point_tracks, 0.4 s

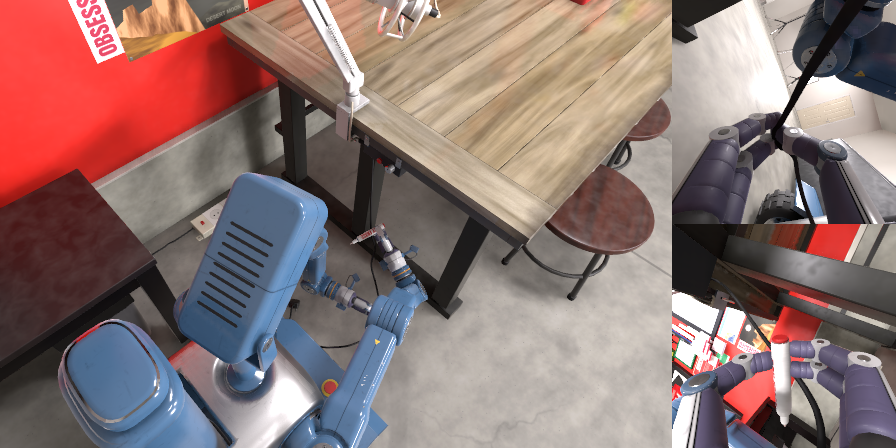R 126 8 1370, -46 -88 12, 9 9 99, 11, tips 0 -17 130, 12 11 130, -12 11 130. L 135 283 1383, 88 42 -21, -10 -26 -96, 0, tips 0 -6 140, 12 -7 143, -12 2 144. Camera 1491, 3 -58 -81
0: (393.8, 259.8, 1.355)
1: (375.4, 225.2, 1.354)
2: (375.3, 226.0, 1.385)
3: (0.000, -0.017, 0.130)
4: (0.012, 0.011, 0.130)
5: (-0.012, 0.011, 0.130)
10: (344.0, 295.6, 1.408)
11: (377.8, 312.7, 1.374)
12: (377.9, 313.1, 1.393)
13: (0.000, -0.006, 0.140)
14: (0.012, -0.007, 0.143)
15: (-0.012, 0.002, 0.144)

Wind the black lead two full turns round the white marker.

0: (393.2, 257.2, 1.367)
1: (375.5, 222.7, 1.372)
2: (376.1, 223.0, 1.392)
3: (0.000, 0.006, 0.113)
4: (0.012, -0.007, 0.120)
5: (-0.012, -0.006, 0.120)
10: (343.1, 293.2, 1.388)
11: (377.4, 310.5, 1.352)
12: (377.3, 311.4, 1.371)
13: (0.000, -0.031, 0.120)
14: (0.012, 0.014, 0.131)
15: (-0.012, 0.028, 0.127)
